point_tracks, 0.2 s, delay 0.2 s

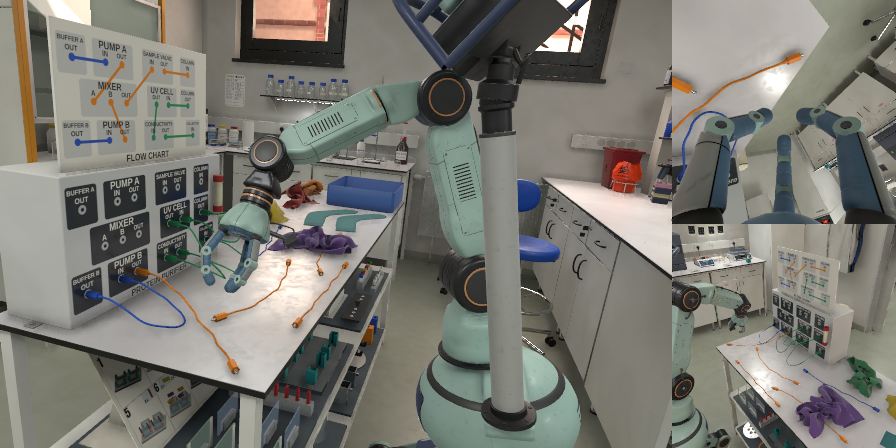R -201 106 797, -30 92 -25, -15 -30 -94, 33, tips 0 -24 147, 21 13 146, -21 12 147. Base. Camera 455, 8 -96 -25
0: (247.6, 220.6, 0.827)
1: (229.7, 283.8, 0.822)
2: (218.6, 278.6, 0.772)
3: (0.000, -0.024, 0.147)
4: (0.021, 0.013, 0.146)
5: (-0.021, 0.012, 0.147)
base: (0.000, 0.000, 0.000)

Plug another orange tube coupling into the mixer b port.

0: (235.1, 242.6, 0.808)
1: (229.8, 310.4, 0.791)
2: (229.7, 305.8, 0.743)
4: (0.021, 0.012, 0.146)
